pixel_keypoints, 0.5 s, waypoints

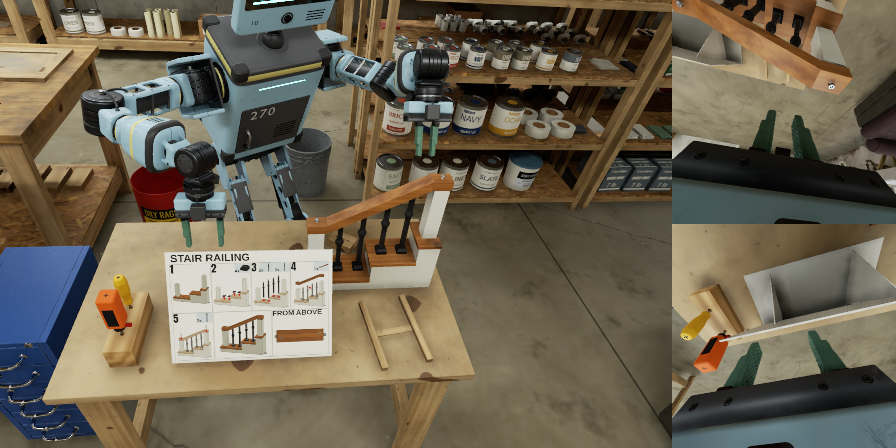R -321 42 1064, -4 89 45, 99 -1 11, 66. L 226 -184 1100, -1 97 23, 99 -2 13, 24. Base. Camera 1058, 7 -75 -66

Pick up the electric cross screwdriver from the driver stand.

R278502431268572434307571434 L591317500 B500500500
